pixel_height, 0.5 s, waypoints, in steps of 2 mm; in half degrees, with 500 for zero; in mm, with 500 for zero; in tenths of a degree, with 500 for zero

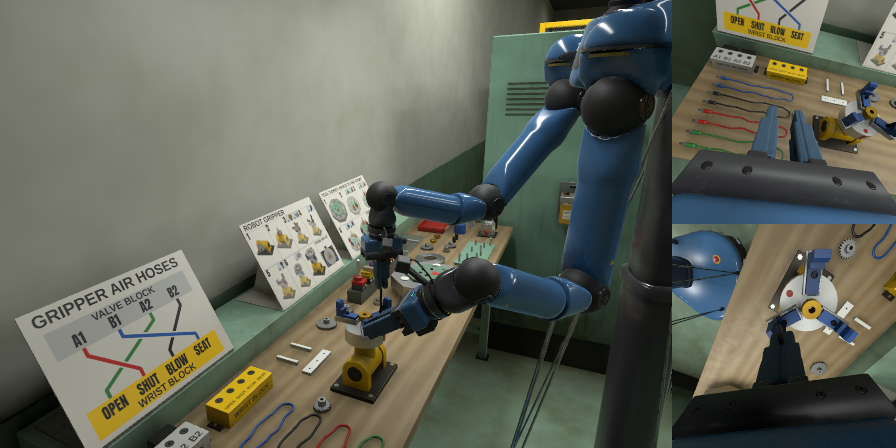R 102 476 1051, 0 100 0, -97 0 -23, 4. L 62 443 774, -74 57 35, 43 0 90, 20. Base. Camera 1542, -1 29 96, 100 3 0

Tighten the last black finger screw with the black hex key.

R379282532500631500496 L373326550 B500500500
